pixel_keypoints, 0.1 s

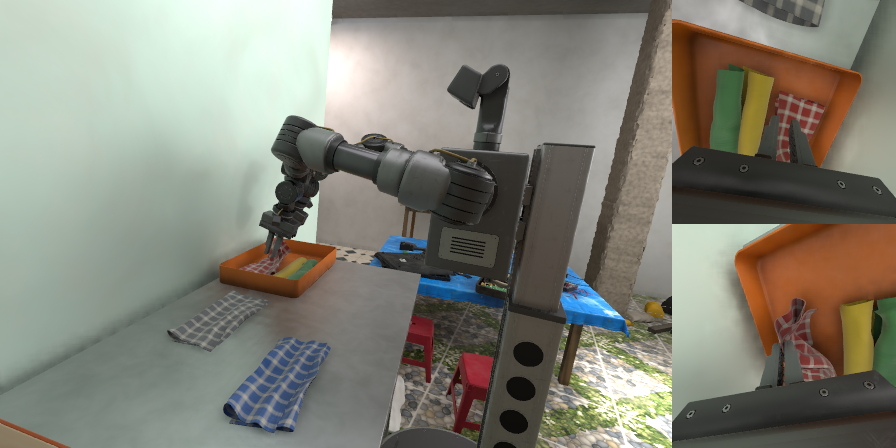R -207 38 1327, -48 82 31, 83 54 -15, 4. L -207 89 1150, -32 90 28, -90 -39 21, 15. Base. Camera 452, 8 -97 -21

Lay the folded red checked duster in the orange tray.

R454473500438511500440514501 L445489500
